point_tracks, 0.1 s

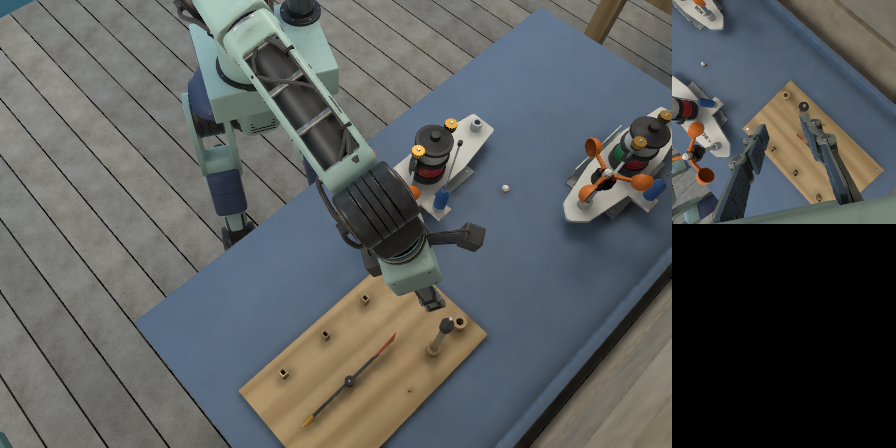R 132 83 793, 33 36 87, 22 87 -45, 50. Base. Camera 1004, 0 -47 -88
0: (409.0, 254.7, 0.689)
1: (419.9, 259.1, 0.809)
2: (434.3, 303.6, 0.778)
base: (0.000, 0.000, 0.000)

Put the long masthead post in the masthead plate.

0: (419.7, 283.4, 0.698)
1: (429.1, 284.3, 0.818)
2: (443.9, 329.2, 0.786)
